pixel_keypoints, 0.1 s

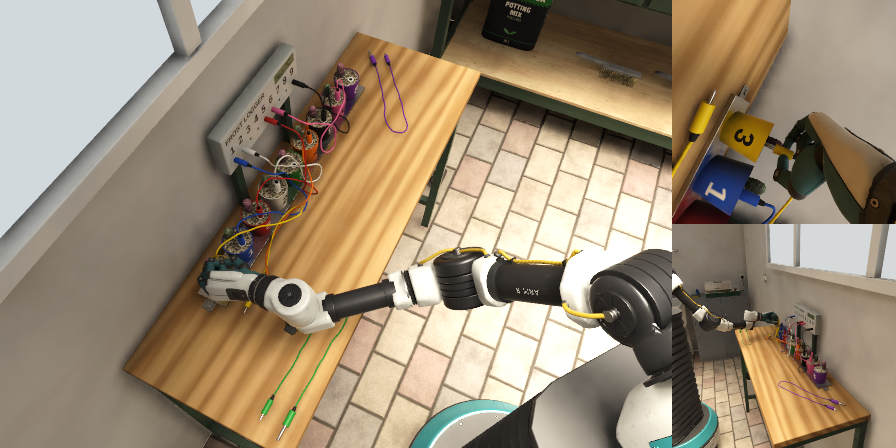R -244 76 1072, -40 -60 69, -90 37 -21, 1, tips 18 35 105, 18 57 107, 6 45 63, -10 43 55, -22 42 51. Base. Camera 1064, -1 -51 -86

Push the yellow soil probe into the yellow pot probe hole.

R398615505385552505378556506t504526482i506476481m500500500r500500501l500499500 B500500500
